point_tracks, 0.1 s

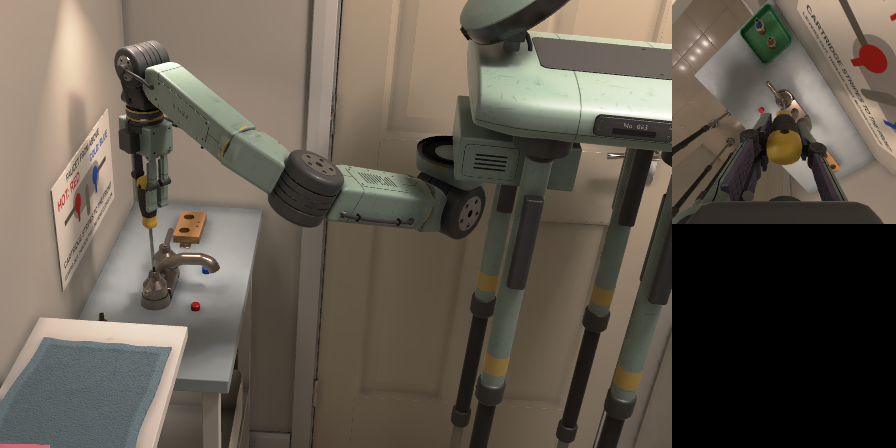R -337 -52 1517, -6 87 49, -77 -35 53, 31. Camera 954, 6 -87 -49
0: (144.9, 132.8, 1.458)
1: (157.2, 198.9, 1.503)
2: (138.8, 189.6, 1.530)

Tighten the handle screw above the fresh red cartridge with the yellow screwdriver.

0: (144.3, 134.3, 1.460)
1: (150.5, 200.6, 1.503)
2: (145.0, 190.5, 1.535)
